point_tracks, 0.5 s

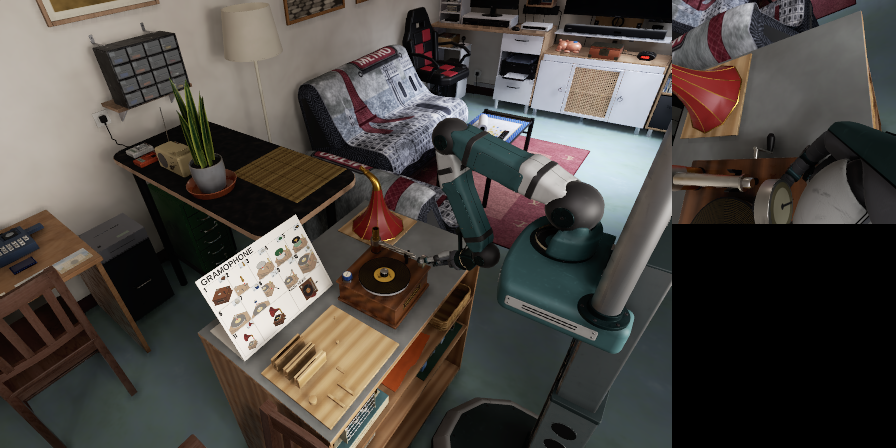R 295 124 1365, -89 16 42, 44 15 88, 25, tips 13 19 124, 14 73 125, 6 45 63. Base. Camera 1107, -7 -79 -60
0: (460.3, 255.6, 1.314)
1: (421.8, 259.6, 1.345)
2: (425.2, 260.6, 1.384)
3: (0.013, 0.019, 0.124)
4: (0.014, 0.073, 0.125)
5: (0.006, 0.045, 0.063)
base: (0.000, 0.000, 0.000)

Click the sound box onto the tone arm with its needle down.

0: (458.6, 258.1, 1.335)
1: (421.1, 258.1, 1.377)
2: (423.5, 259.7, 1.402)
3: (0.016, 0.045, 0.117)
4: (0.018, 0.046, 0.117)
